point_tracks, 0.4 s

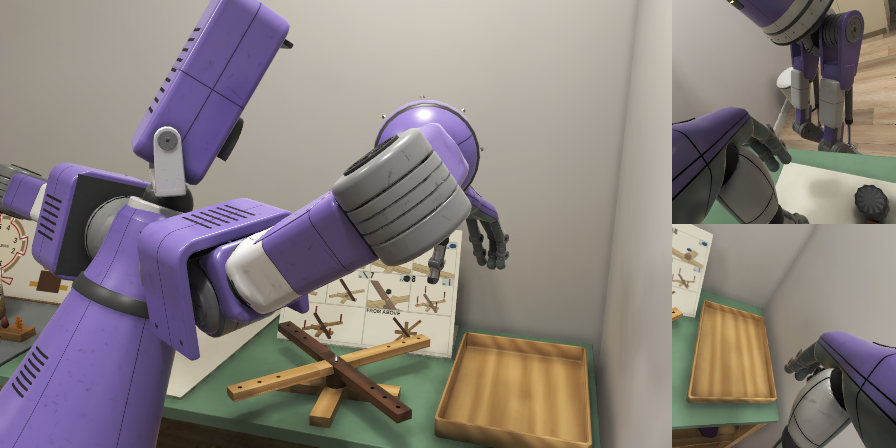R 182 63 986, 0 97 26, 76 -17 63, 96, tips 15 -12 123, 21 106 124, 4 106 125, -13 107 122. L -366 253 1410, 0 97 26, -40 -24 89, 54, tips 15 -12 125, 24 -81 125, 6 -81 125, -10 -40 66. Base. Camera 699, 0 -97 -26
0: (463.7, 185.8, 0.954)
1: (433.0, 274.8, 0.949)
2: (484.2, 258.2, 1.022)
3: (0.015, -0.012, 0.123)
4: (0.021, 0.106, 0.124)
5: (0.004, 0.106, 0.125)
6: (-0.013, 0.107, 0.122)
10: (155.7, 289.8, 1.379)
11: (157.0, 337.0, 1.443)
12: (162.9, 350.9, 1.378)
13: (0.015, -0.012, 0.125)
14: (0.024, -0.081, 0.125)
15: (0.006, -0.081, 0.125)
16: (-0.010, -0.040, 0.066)
base: (0.000, 0.000, 0.000)

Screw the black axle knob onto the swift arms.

0: (463.8, 185.9, 0.954)
1: (433.0, 275.0, 0.949)
2: (484.3, 258.4, 1.022)
10: (126.1, 298.2, 1.385)
11: (134.0, 344.1, 1.452)
12: (127.1, 359.7, 1.381)
